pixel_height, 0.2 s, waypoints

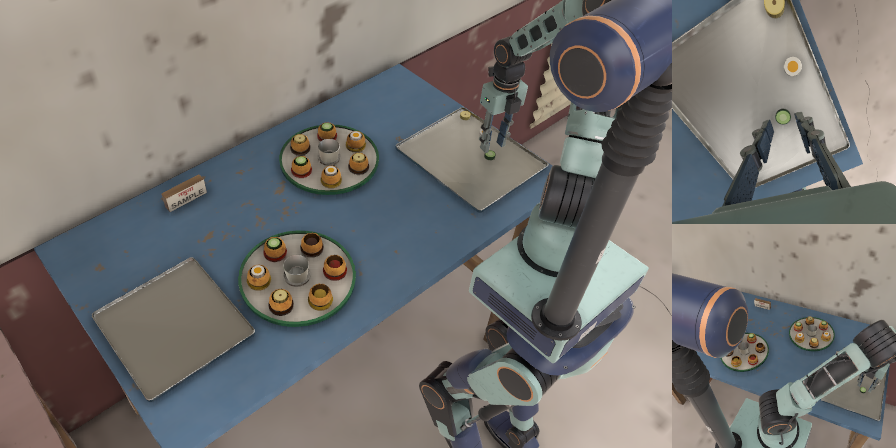R 403 1157 1321, 1 100 0, 90 -1 44, 40. Base. Camera 1217, -1 75 67, 100 1 0

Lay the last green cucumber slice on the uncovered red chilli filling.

R492143049 B500500500
